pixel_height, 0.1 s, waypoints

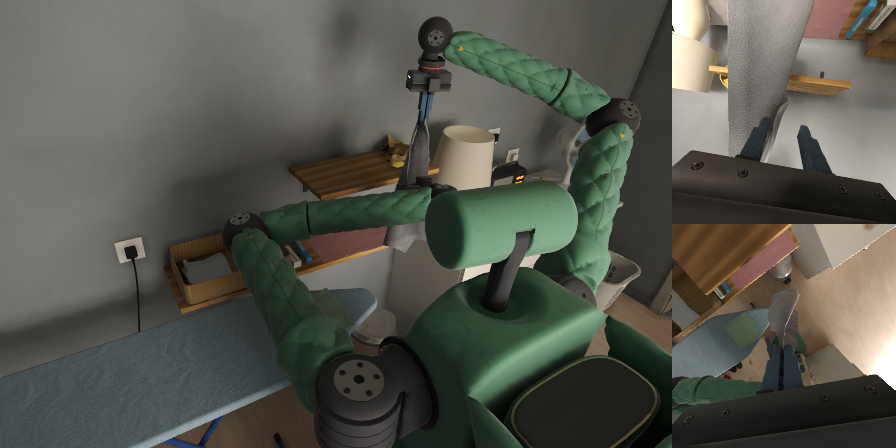R 261 374 1184, 0 100 0, 98 0 18, 3. L 233 570 1128, -28 28 92, -96 -6 -27, 40. Base. Camera 975, 2 53 85, 100 -4 0

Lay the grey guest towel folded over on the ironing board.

R423115601500500500497 L405185402500501500500 B500500500
